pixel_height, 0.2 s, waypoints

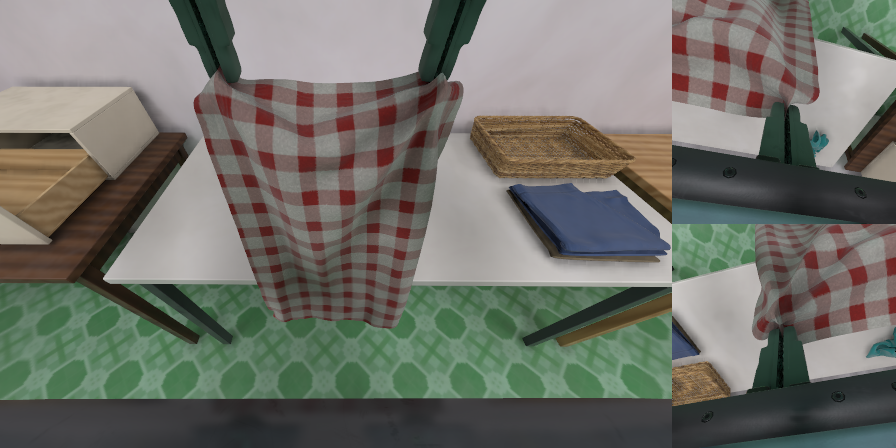R 88 66 240, 0 98 18, -100 0 0, 2. L -99 67 240, -1 98 18, -100 -1 0, 2. Base. Head 0 50. Camera 543, 0 76 65, 100 0 0

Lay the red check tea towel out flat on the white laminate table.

R434062476500500500498 L222062475499500500499 B502500500 E499500
